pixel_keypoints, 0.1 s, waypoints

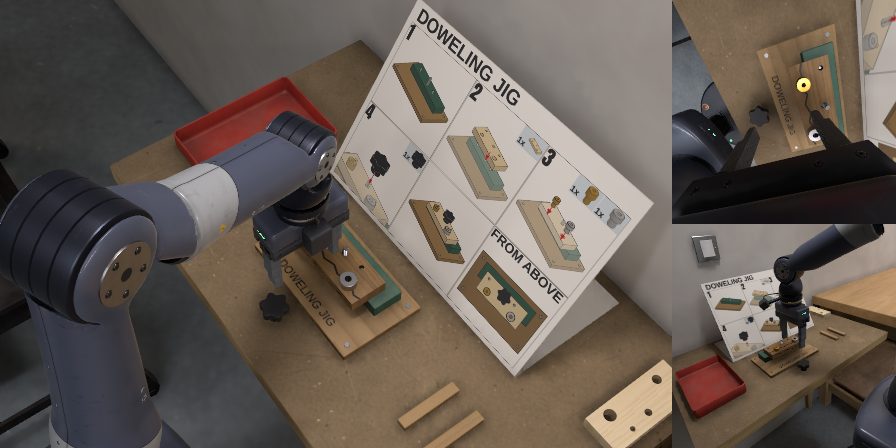R -42 46 1141, 0 57 82, 82 -47 33, 76. Base. Camera 1055, 0 -58 -82

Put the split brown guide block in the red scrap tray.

R498456532468562529526510529 B500499500
